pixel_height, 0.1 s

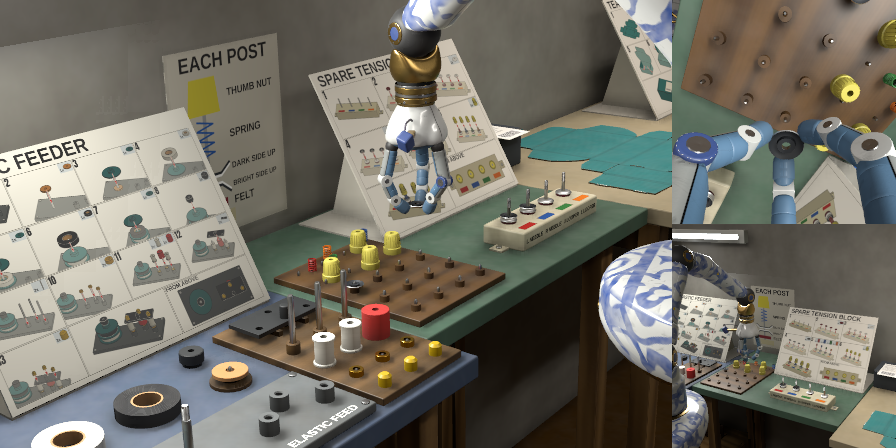R 101 473 1466, 0 100 0, -72 0 69, 23, tips 0 -19 147, 18 10 147, -16 9 147. Base. Camera 582, -1 32 95, 100 4 0

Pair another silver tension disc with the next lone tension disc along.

R442190113500499500485t500506498i495497498m505497498 B500500500
